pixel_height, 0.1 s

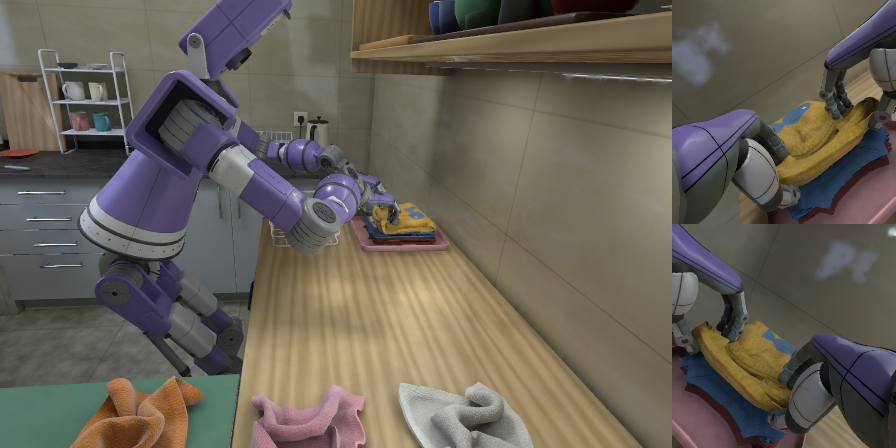R 162 451 1122, 23 95 22, 89 -30 36, 36, tips 15 21 124, 21 73 125, 4 72 125, -12 71 122. L 145 451 1247, 28 95 -15, -95 30 11, 36, tips 15 -21 124, 20 -73 125, 4 -72 125, -12 -71 121. Base. Camera 528, 1 38 92, 100 -4 0

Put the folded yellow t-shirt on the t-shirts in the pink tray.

R382220076500500500498t500501500i500498500m500500500r500501500 L373206077500500501499t500500500i500502500m500500500r500499500
